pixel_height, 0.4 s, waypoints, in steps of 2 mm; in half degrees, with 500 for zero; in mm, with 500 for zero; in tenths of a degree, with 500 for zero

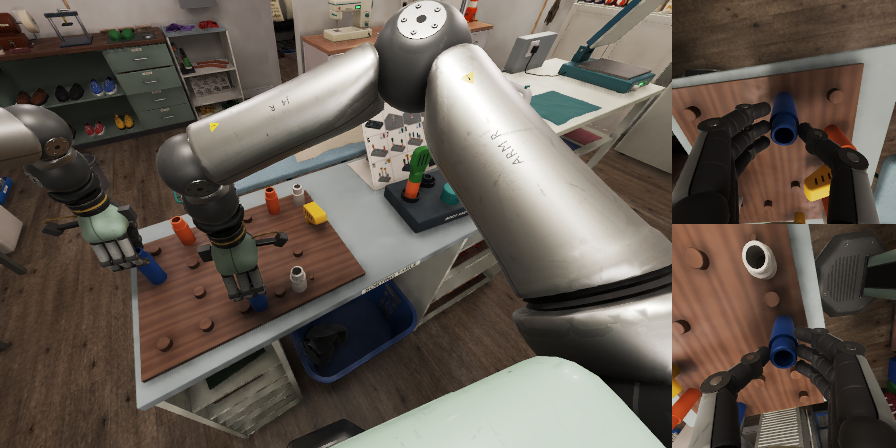R -182 494 297, 1 100 1, 29 0 -96, 27, tips 0 -24 145, 23 20 147, 0 21 147, -23 20 147. L -461 493 369, 0 100 0, -29 0 96, 30, tips 0 24 145, 23 -24 147, 0 -24 147, -23 -24 147. Base. Camera 1477, 0 73 68, 100 0 0

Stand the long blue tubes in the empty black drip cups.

R248279493500500500483t500512496i500495498m500492498r500495498 L134252493500500500481t500491498i500506499m500506499r500506499 B500500500
